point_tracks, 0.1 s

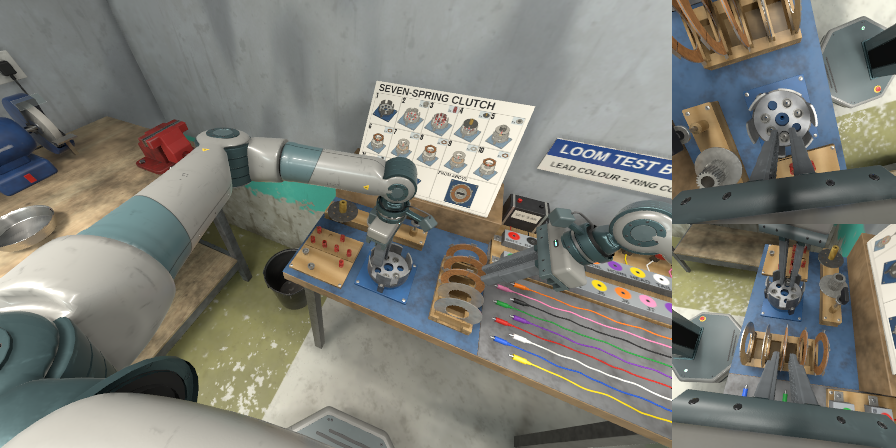R 348 115 594, -45 43 78, 43 -67 61, 18. L 120 90 701, 0 68 73, -55 61 -57, 19. Base. Camera 633, 0 -68 -74
0: (545.5, 256.2, 0.500)
1: (487.7, 280.3, 0.583)
2: (488.9, 267.2, 0.606)
10: (386.6, 226.7, 0.613)
11: (376.7, 261.8, 0.690)
12: (383.2, 251.7, 0.712)
base: (0.000, 0.000, 0.000)

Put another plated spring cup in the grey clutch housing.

0: (545.4, 256.2, 0.500)
1: (487.7, 280.3, 0.583)
2: (488.9, 267.2, 0.606)
10: (386.5, 227.4, 0.615)
11: (377.3, 261.0, 0.695)
12: (382.4, 253.3, 0.712)
